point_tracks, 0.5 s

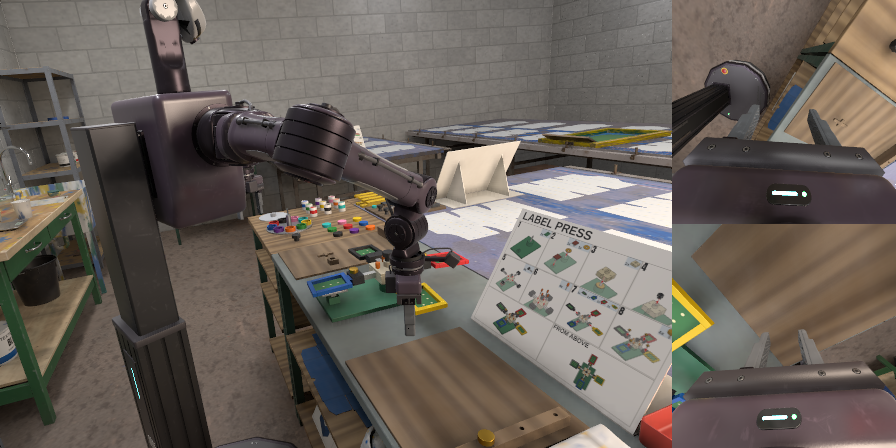R 153 206 881, 8 95 30, -13 31 -94, 40. L -292 -38 1449, 9 95 30, 70 -27 66, 70. Base. Camera 575, -9 -95 -29
0: (406.7, 269.1, 0.845)
1: (408.2, 314.8, 0.910)
2: (409.1, 330.2, 0.853)
10: (244.0, 177.2, 1.414)
11: (260.1, 208.5, 1.479)
12: (238.2, 215.3, 1.419)
base: (0.000, 0.000, 0.000)

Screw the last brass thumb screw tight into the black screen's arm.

0: (443.2, 307.1, 0.727)
1: (429.5, 360.5, 0.783)
2: (459.4, 373.4, 0.742)
10: (244.0, 177.2, 1.414)
11: (260.3, 208.5, 1.479)
12: (238.3, 215.3, 1.419)
